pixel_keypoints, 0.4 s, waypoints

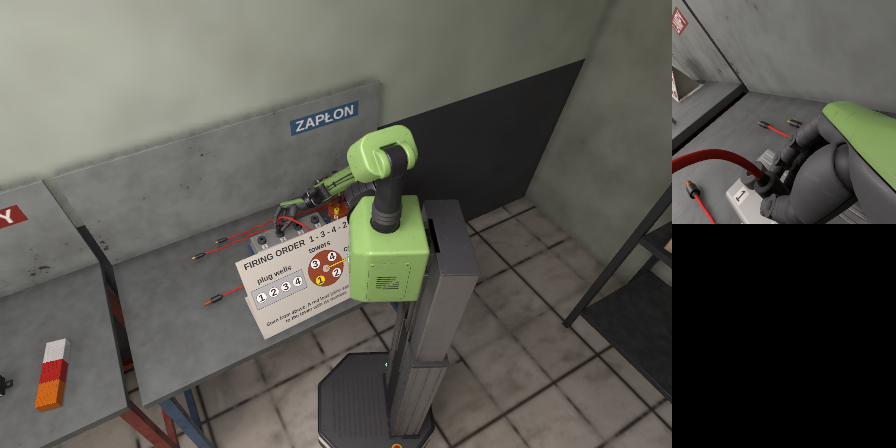R -215 11 1640, -38 91 -16, -88 -30 38, 14, tips 19 31 124, 25 60 126, 6 60 125, -10 43 56. Base. Camera 1348, -1 -67 -75

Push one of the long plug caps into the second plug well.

R457463503447506505443503502t501539481i495479491m499483492r500500500 B500500500
